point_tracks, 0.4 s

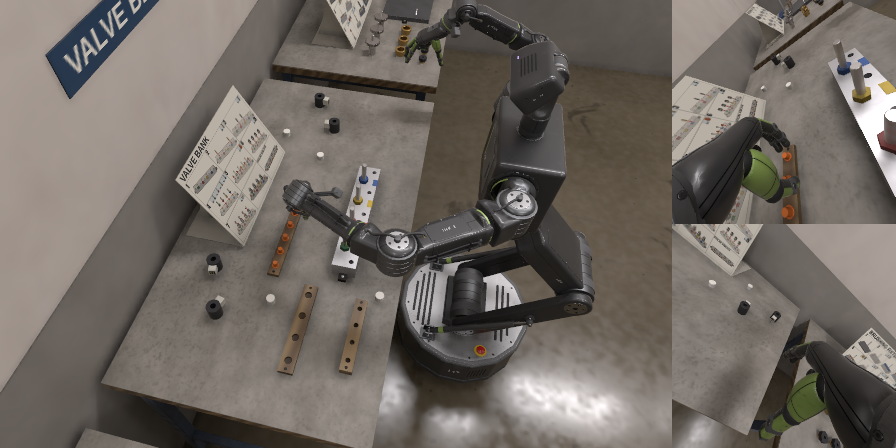R 309 -571 1684, 2 60 80, -97 -18 16, 96, tips 15 -12 123, 23 106 124, 6 106 125, -10 40 66, -21 39 60. L -92 -47 1438, 0 58 82, 10 81 -57, 45, tips 15 -17 124, 24 -76 125, 6 -76 125, -10 -40 66, -22 -40 59. Base. Camera 1212, -1 -61 -80
0: (427.9, 28.1, 1.589)
1: (439.9, 61.9, 1.675)
2: (406.7, 57.8, 1.693)
3: (0.015, -0.012, 0.123)
4: (0.023, 0.106, 0.124)
5: (0.006, 0.106, 0.125)
6: (-0.010, 0.040, 0.066)
7: (-0.021, 0.039, 0.060)
10: (302.1, 181.3, 1.340)
11: (304.8, 216.0, 1.419)
12: (303.4, 198.9, 1.456)
13: (0.015, -0.017, 0.124)
14: (0.024, -0.076, 0.125)
15: (0.006, -0.076, 0.125)
16: (-0.010, -0.040, 0.066)
17: (-0.022, -0.040, 0.059)
base: (0.000, 0.000, 0.000)

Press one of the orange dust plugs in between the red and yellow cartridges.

0: (428.0, 27.9, 1.588)
1: (439.9, 61.8, 1.675)
2: (406.8, 57.5, 1.692)
5: (0.005, 0.106, 0.125)
10: (283.7, 198.9, 1.332)
11: (291.5, 231.6, 1.414)
12: (280.9, 216.4, 1.445)
15: (0.007, -0.076, 0.125)
16: (-0.010, -0.041, 0.066)
17: (-0.021, -0.040, 0.058)
